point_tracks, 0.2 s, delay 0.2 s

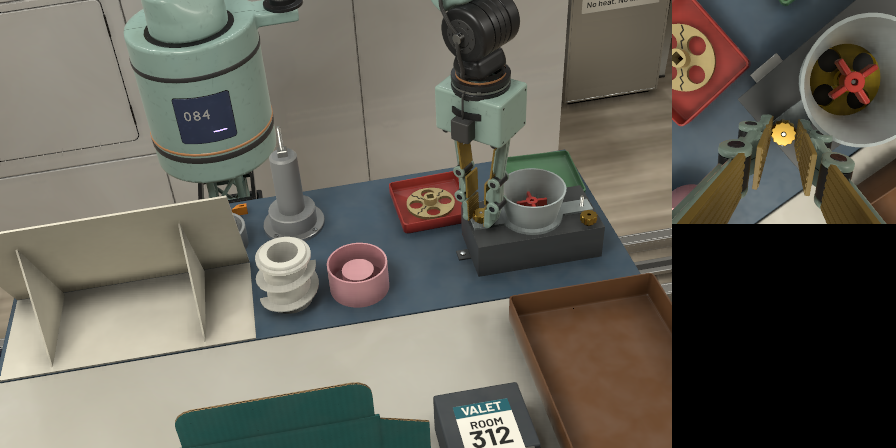R 245 -27 1486, 11 77 63, 77 34 -54, 27. Camera 1037, -10 -77 -63
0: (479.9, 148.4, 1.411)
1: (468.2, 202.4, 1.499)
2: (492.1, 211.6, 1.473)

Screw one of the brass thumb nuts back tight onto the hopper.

0: (479.6, 148.3, 1.411)
1: (474.5, 201.1, 1.500)
2: (485.2, 212.9, 1.472)
